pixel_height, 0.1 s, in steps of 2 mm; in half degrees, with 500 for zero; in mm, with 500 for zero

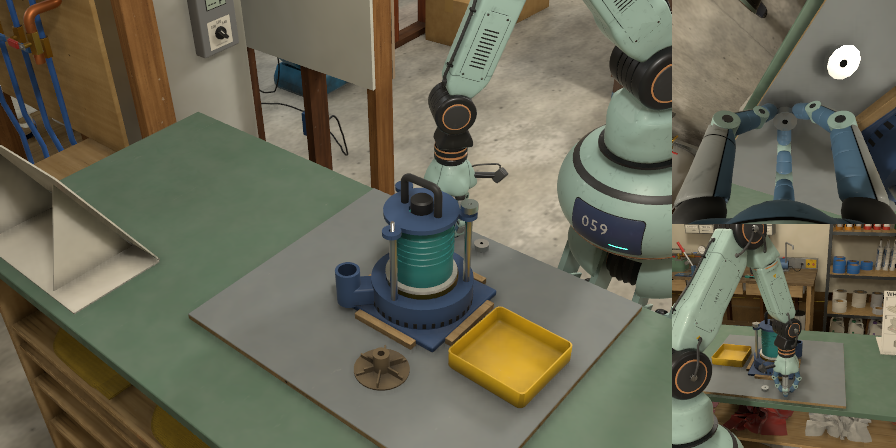R 160 912 1246, 0 100 0, -61 0 -79, 22, tips 0 -18 146, 17 10 146, -17 10 146. Camera 1802, -4 58 81, 100 6 0

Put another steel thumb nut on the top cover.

R448212459500508500485t500508497i491495496m509495496
